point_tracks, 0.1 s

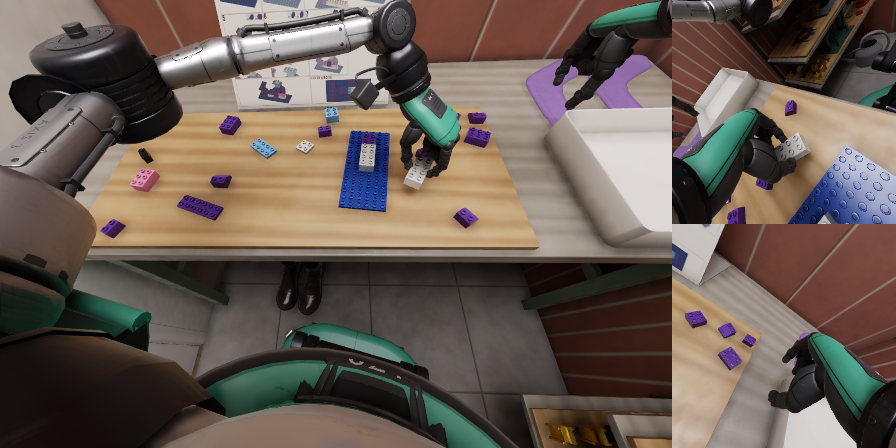R 399 -234 409, 5 47 88, 10 -88 47, 32, tips 15 14 124, 15 79 125, 6 43 74, -10 40 66, -21 39 60. L 158 -106 448, 4 48 88, -86 -42 27, 13, tips 15 -28 124, 16 -68 125, 6 -44 68, -9 -40 60, -21 -40 54. Base. Camera 421, -4 -49 -87
0: (641.5, -3.8, 0.303)
1: (571.3, 97.1, 0.397)
2: (560.6, 78.7, 0.421)
3: (0.015, 0.014, 0.124)
4: (0.015, 0.079, 0.125)
5: (0.006, 0.043, 0.074)
6: (-0.010, 0.040, 0.066)
7: (-0.021, 0.039, 0.060)
10: (440.7, 109.8, 0.343)
11: (410.1, 163.7, 0.452)
12: (427.1, 170.0, 0.443)
13: (0.015, -0.028, 0.124)
14: (0.016, -0.068, 0.125)
15: (0.006, -0.044, 0.068)
16: (-0.009, -0.040, 0.060)
17: (-0.021, -0.040, 0.054)
base: (0.000, 0.000, 0.000)

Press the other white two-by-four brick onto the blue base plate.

0: (641.8, -4.2, 0.303)
1: (571.4, 96.9, 0.396)
2: (560.9, 78.6, 0.420)
3: (0.015, 0.015, 0.124)
5: (0.006, 0.044, 0.074)
6: (-0.010, 0.040, 0.065)
10: (413.3, 111.6, 0.342)
11: (392.3, 167.0, 0.450)
12: (402.7, 169.7, 0.445)
13: (0.017, -0.049, 0.117)
14: (0.018, -0.046, 0.118)
15: (0.006, -0.044, 0.065)
16: (-0.010, -0.041, 0.057)
17: (-0.021, -0.041, 0.052)
